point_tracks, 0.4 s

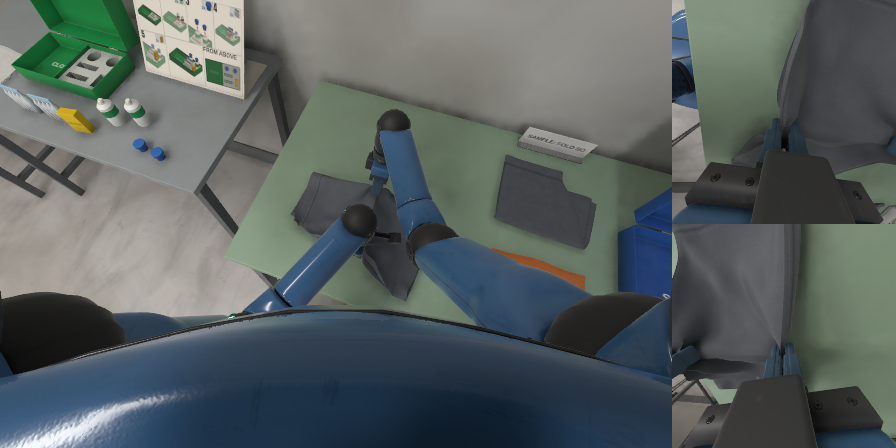R 123 -107 903, -6 57 82, 33 -76 55, 6. L 59 58 844, 4 28 96, 33 -91 25, 12. Base. Head 0 66. Camera 880, 0 -41 -91
0: (384.0, 157.2, 0.804)
1: (375.0, 190.3, 0.896)
2: (377.3, 184.2, 0.910)
10: (357.1, 233.1, 0.729)
11: (357.8, 238.5, 0.848)
12: (354.1, 249.3, 0.839)
base: (0.000, 0.000, 0.000)
head: (0.000, 1.148)

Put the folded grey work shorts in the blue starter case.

0: (384.3, 155.9, 0.799)
1: (375.3, 189.1, 0.891)
2: (377.5, 183.2, 0.905)
10: (357.2, 232.2, 0.724)
11: (357.6, 238.7, 0.842)
12: (354.5, 247.7, 0.835)
head: (0.002, 1.146)
